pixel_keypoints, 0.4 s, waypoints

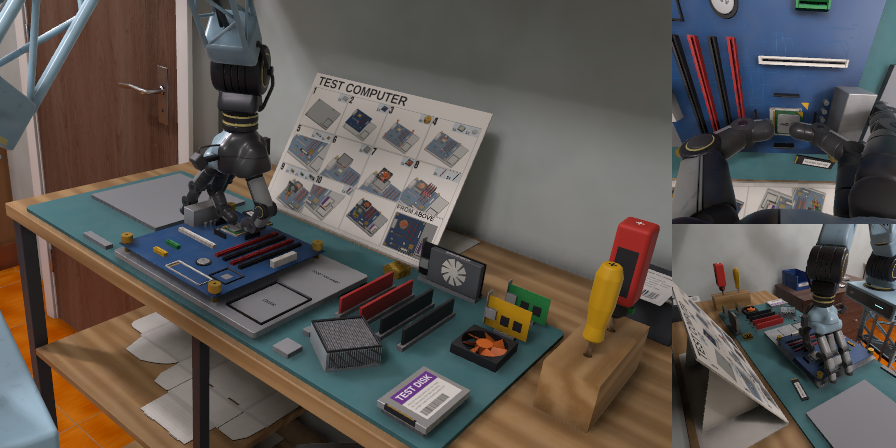R -174 2 1160, -8 92 39, -74 -31 59, 17, tips 0 -24 157, 30 112 167, 0 16 159, -30 111 167. Base. Camera 514, 8 -92 -39

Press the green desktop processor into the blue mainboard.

R403404500414508493391491506t500489502i500513490m500518502r500514489 B500500500
